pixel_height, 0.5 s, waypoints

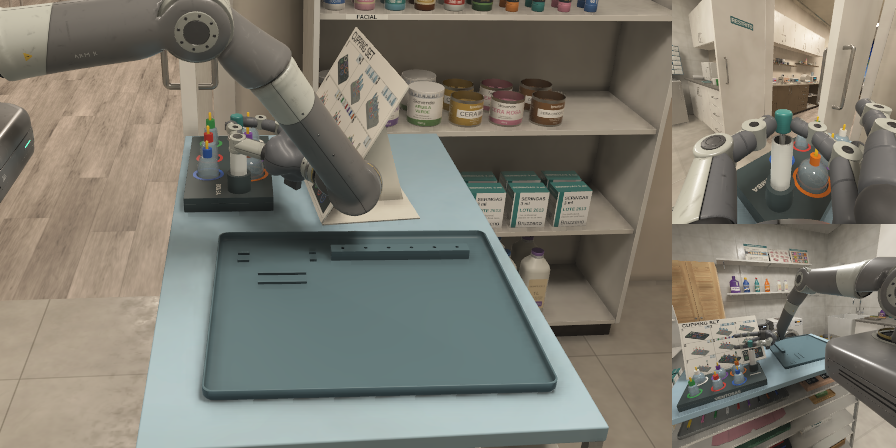R -156 539 1416, -74 -12 66, 66 0 75, 16, tips 0 -21 175, 30 95 176, 0 18 177, -30 103 174. Base. Camera 703, 1 46 89, 100 -3 0

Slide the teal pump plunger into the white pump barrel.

R258126173500500500530t500482500i500516491m500519500r500512492 B500500500
